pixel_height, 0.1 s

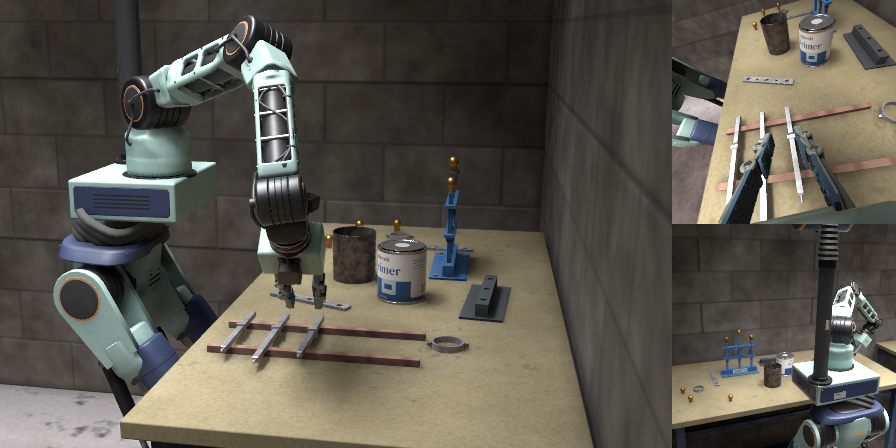R -54 440 1341, 8 73 68, 99 -1 -11, 36. Base. Camera 533, 0 23 97, 100 0 0

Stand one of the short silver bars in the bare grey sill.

R304306075503508501500
